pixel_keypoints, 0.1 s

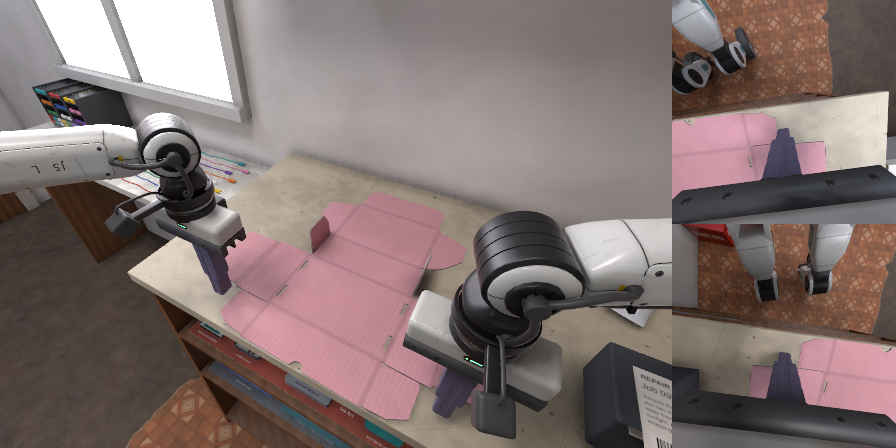R 136 224 405, 0 76 66, -87 -32 37, 0. L -194 103 549, 1 76 65, -88 -31 37, 0. Base. Camera 468, 0 -76 -65

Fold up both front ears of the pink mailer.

R628708529615783519596768523 L369523519381593518392602515 B500500500
